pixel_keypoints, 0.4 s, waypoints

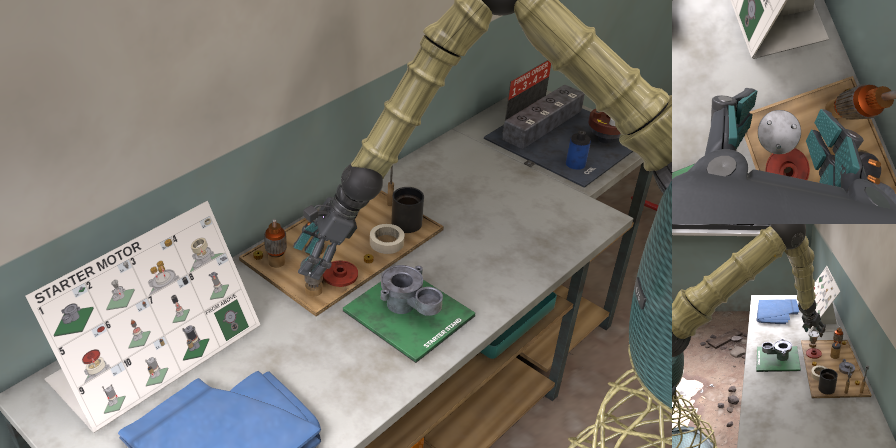R -61 77 1916, -50 72 47, -16 -61 77, 76. Camera 1358, 0 -78 -62

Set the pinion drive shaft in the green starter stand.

R498492501473565507470537495
